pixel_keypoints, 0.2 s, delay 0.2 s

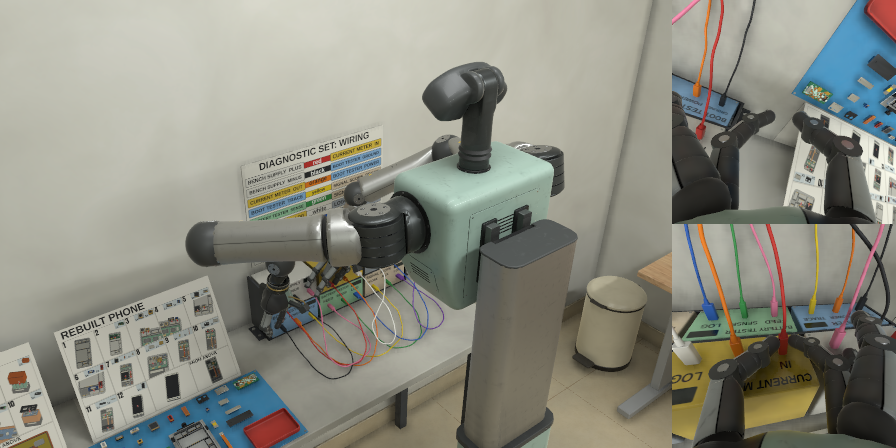R -12 178 1997, -23 82 53, -74 20 -64, 8, tips 0 -14 143, 23 78 145, 0 12 147, -23 77 145. L -171 285 1777, -13 81 57, -51 44 -74, 18, tips 0 19 145, 23 -102 129, 0 -17 147, -23 -102 129. Base. Camera 1299, -3 -86 -50

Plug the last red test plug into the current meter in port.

R504538501500582502491586499t500497500i500502499m500503499r500502499 L440604500432660498442646502t500499500i500500501m500500500r500500500
